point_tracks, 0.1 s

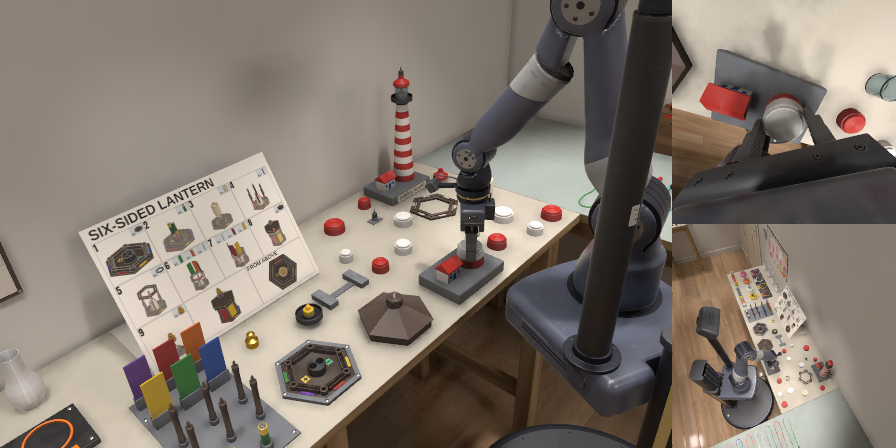R 289 50 1234, 9 86 51, 18 -52 84, 56. Base. Camera 772, -8 -85 -52
0: (471.4, 197.1, 1.173)
1: (469.8, 256.1, 1.203)
2: (469.3, 236.7, 1.266)
base: (0.000, 0.000, 0.000)

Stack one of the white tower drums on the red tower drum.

0: (471.5, 198.2, 1.175)
1: (469.8, 255.8, 1.208)
2: (469.4, 238.9, 1.263)
